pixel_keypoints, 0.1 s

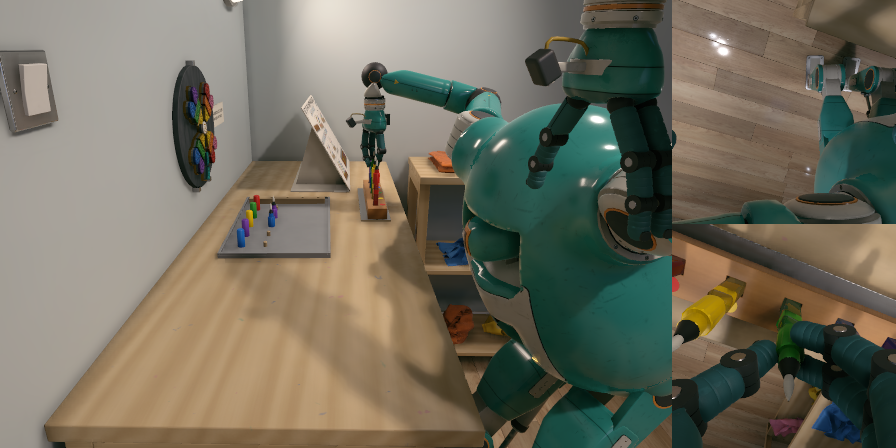R 110 -178 1361, 2 94 33, -39 -29 87, 7, tips 0 -12 145, 12 12 146, -12 12 147. L 237 -27 452, 0 94 35, -25 -34 91, 126, tips 0 75 145, 12 -74 147, -12 -74 147. Base. Camera 441, 0 -94 -35

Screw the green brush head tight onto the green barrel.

R537343500536407503537405498t500515493i500489495m500487494 L773257501 B500500500
